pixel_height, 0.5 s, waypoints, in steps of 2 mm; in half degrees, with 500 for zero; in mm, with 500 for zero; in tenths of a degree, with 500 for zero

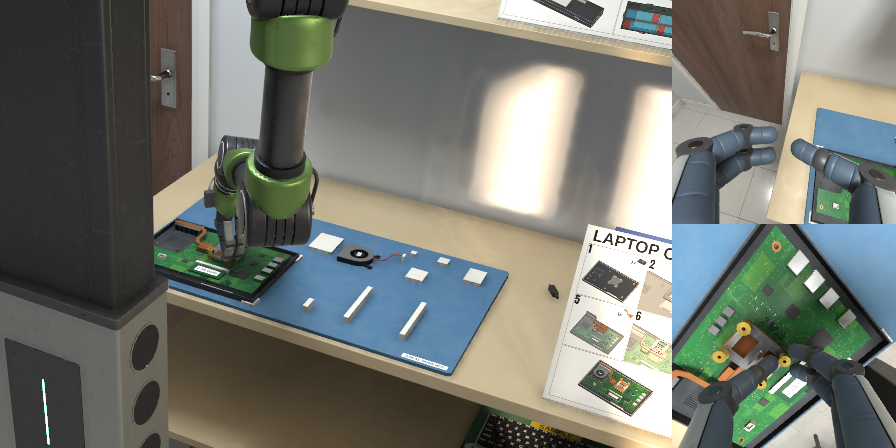R -143 956 1645, 2 100 -5, 42 -5 -91, 11, tips 0 -15 145, 12 13 147, -12 13 146. L -410 702 1785, 16 68 71, 97 2 -24, 12, tips 0 15 129, 12 -14 130, -12 -14 131. Base. Camera 1854, 3 47 88, 100 -7 0

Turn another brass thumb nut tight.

R227248451500377499500t500500500i500500500 L100093576t500499500i500500500m500501500 B500500500
